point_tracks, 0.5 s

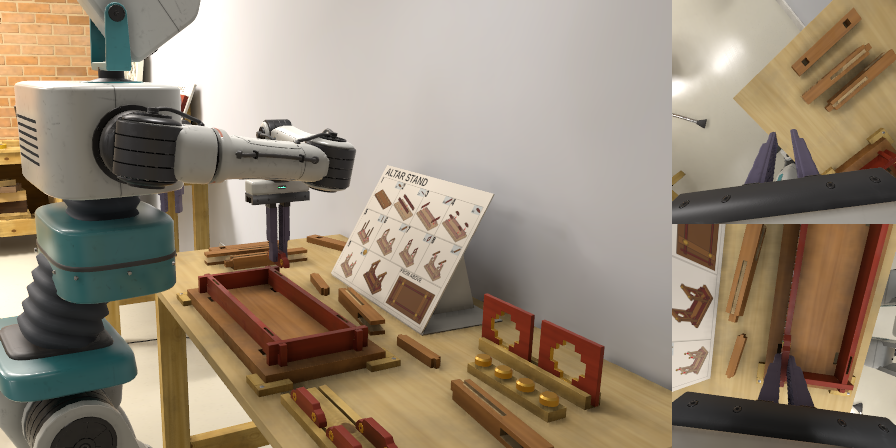R -124 66 1450, -1 97 23, -89 10 -45, 11. L -405 -41 1658, -1 97 22, 99 4 -11, 25. Base. Camera 494, 1 -97 -22
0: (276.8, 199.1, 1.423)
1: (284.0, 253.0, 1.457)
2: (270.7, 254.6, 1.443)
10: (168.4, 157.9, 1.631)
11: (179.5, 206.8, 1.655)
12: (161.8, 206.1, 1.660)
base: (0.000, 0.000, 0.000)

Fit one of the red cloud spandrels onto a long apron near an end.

0: (277.1, 206.1, 1.427)
1: (281.9, 259.9, 1.459)
2: (273.3, 261.1, 1.450)
10: (168.4, 157.9, 1.631)
11: (179.5, 206.8, 1.655)
12: (161.8, 206.2, 1.660)
